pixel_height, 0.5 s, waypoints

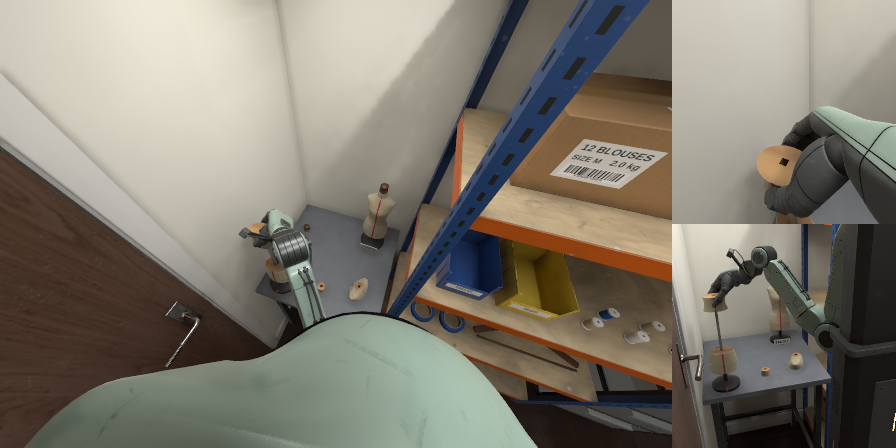R -242 596 419, -65 75 14, 18 -2 98, 52, tips 19 19 149, 27 91 150, 5 91 150, -16 88 145. Base. Head 21 52. Camera 975, 0 79 61, 100 0 0

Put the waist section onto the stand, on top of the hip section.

R269252255500500500485t500526495i500484497m500491498r501497499 B500500500
